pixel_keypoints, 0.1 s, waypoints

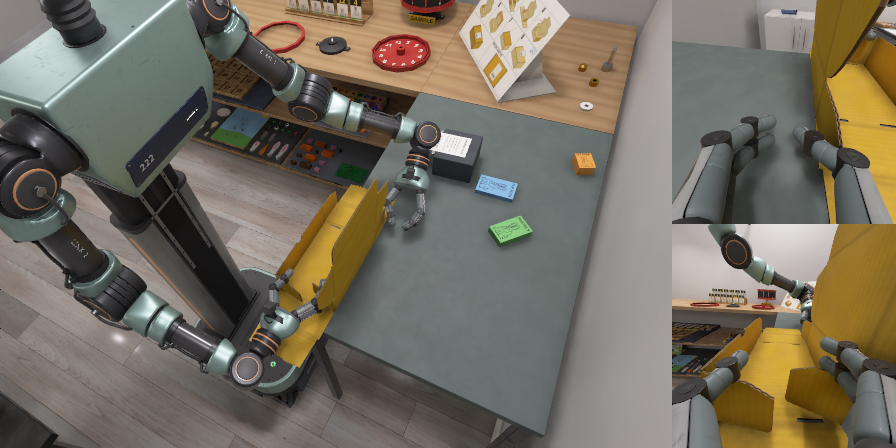R -71 132 986, 48 -73 49, 86 26 -45, 78, tips 0 -48 145, 12 47 147, -12 47 147. L 166 -5 1105, -29 96 -5, -91 -26 31, 18, tips 0 18 146, 12 -16 146, -12 -17 147. Base. Camera 1764, -11 -58 -81

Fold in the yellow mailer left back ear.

R440651511450576511487599511t500496500i500500500m500503499 L563432513541491509558499506t500507499i500493500m500493500 B500499500
